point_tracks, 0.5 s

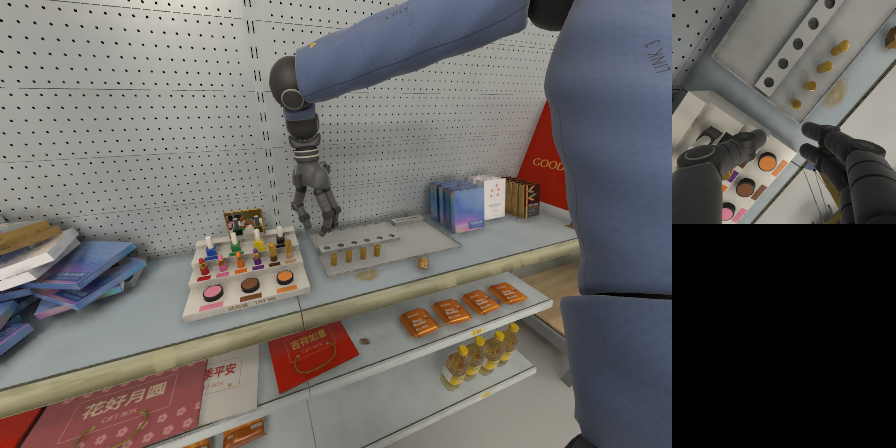R -56 3 633, 8 90 42, 80 19 -56, 44, tips 0 -34 177, 15 32 178, -15 32 178. Base. Head -18 28. Camera 451, 0 -88 -47
0: (309.8, 182.5, 0.582)
1: (307.0, 222.0, 0.651)
2: (324.1, 226.3, 0.615)
3: (0.000, -0.034, 0.177)
4: (0.015, 0.032, 0.178)
5: (-0.015, 0.032, 0.178)
base: (0.000, 0.000, 0.000)
head: (-0.316, 0.487)

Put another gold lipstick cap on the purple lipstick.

0: (353.7, 182.8, 0.612)
1: (347.1, 220.4, 0.682)
2: (365.5, 224.4, 0.646)
